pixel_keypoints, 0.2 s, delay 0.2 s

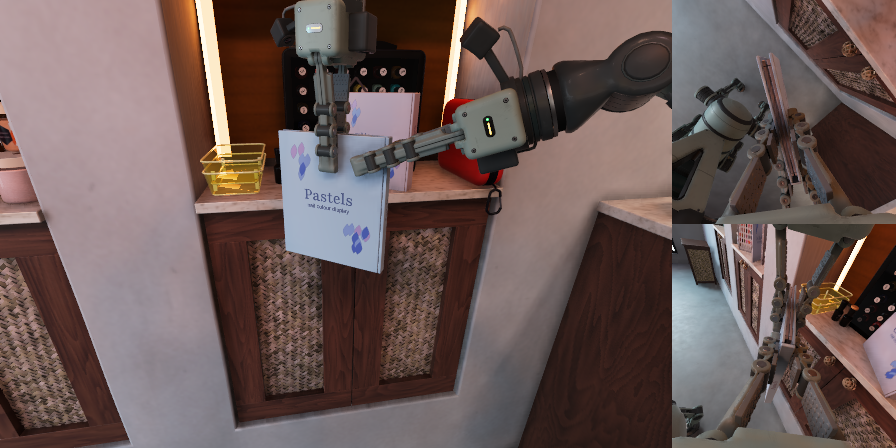R 42 -77 396, -83 19 52, 44 -35 83, 13. L -4 -88 416, 0 92 39, 44 -35 83, 13. Camera 195, 0 -92 -39

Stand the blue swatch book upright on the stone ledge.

R636355499531407512536402485 L496239500506389530484403466
